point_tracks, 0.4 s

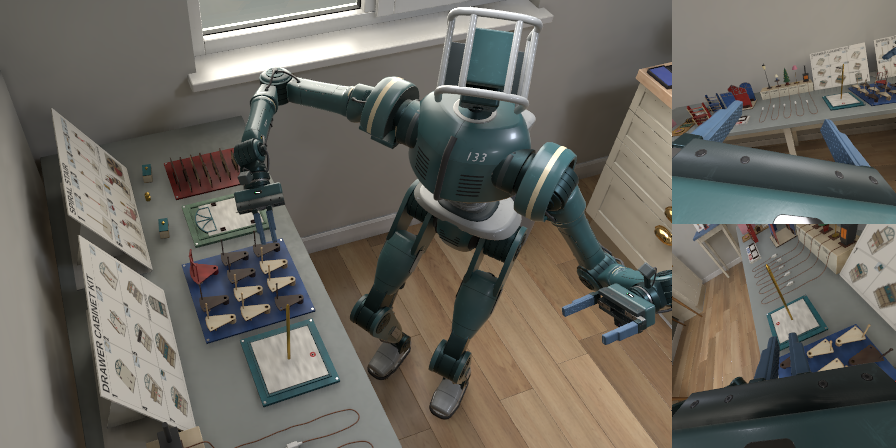R -157 33 1602, 23 96 -15, -97 22 -6, 15. L 506 200 1385, -91 32 -25, -36 -34 87, 110. Base. Camera 1411, 4 -69 -73
0: (256.6, 188.1, 1.620)
1: (274.9, 235.6, 1.603)
2: (260.2, 239.0, 1.600)
10: (634.6, 301.9, 1.415)
11: (565.6, 308.3, 1.441)
12: (609.3, 338.2, 1.328)
base: (0.000, 0.000, 0.000)

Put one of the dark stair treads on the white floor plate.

0: (244.3, 191.8, 1.624)
1: (249.6, 242.9, 1.617)
2: (234.9, 242.4, 1.620)
